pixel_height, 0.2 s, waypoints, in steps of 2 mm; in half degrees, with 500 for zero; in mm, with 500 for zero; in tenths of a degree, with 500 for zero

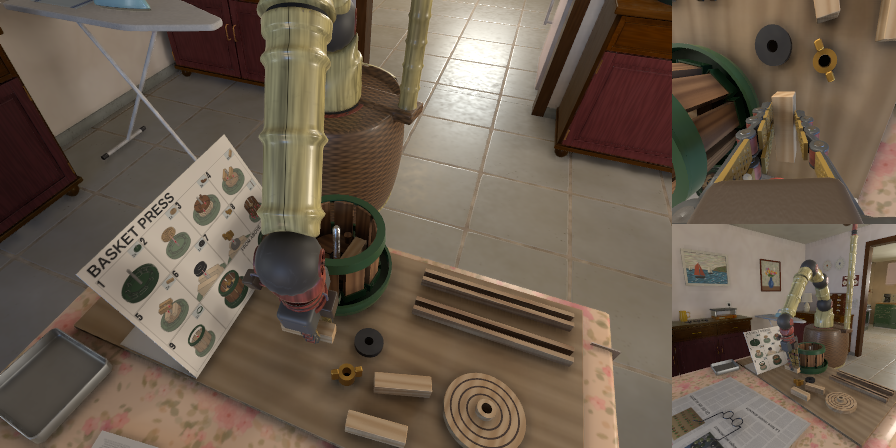R -35 644 378, 8 96 25, -27 26 -93, 27. Base. Camera 1519, 0 71 70, 100 0 0

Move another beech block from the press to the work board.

R317334420499502500490 B500500500
